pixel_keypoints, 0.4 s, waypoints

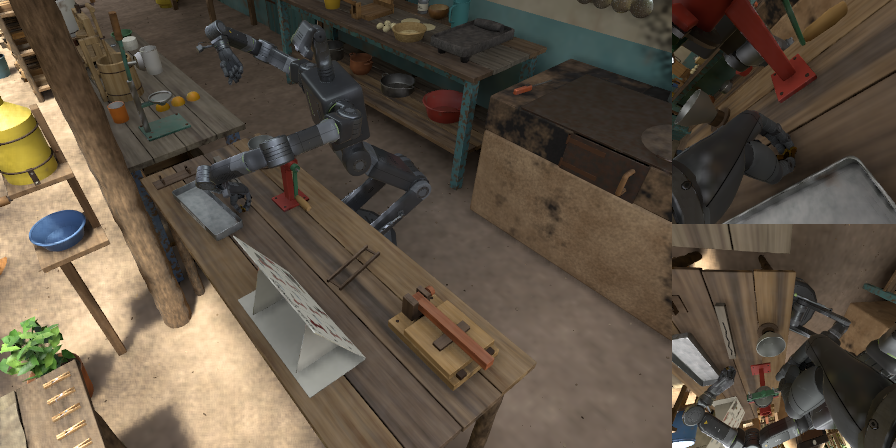R -444 -598 1943, 16 87 -47, 40 38 83, 0, tips 21 44 80, 17 48 124, 6 44 75, -10 40 66, -22 39 60. L -365 -62 1817, 5 74 67, -76 47 -46, 10, tips 15 -33 124, 24 -57 126, 6 -59 125, -10 -40 61, -21 -39 55. Base. Camera 1171, -5 -74 -67

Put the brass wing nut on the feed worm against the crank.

Rt500500500i500499500m500500500r500500500l500500501 L400434493405472495408468492t501490497i499506498m500506498r500499496l500500498 B500500500
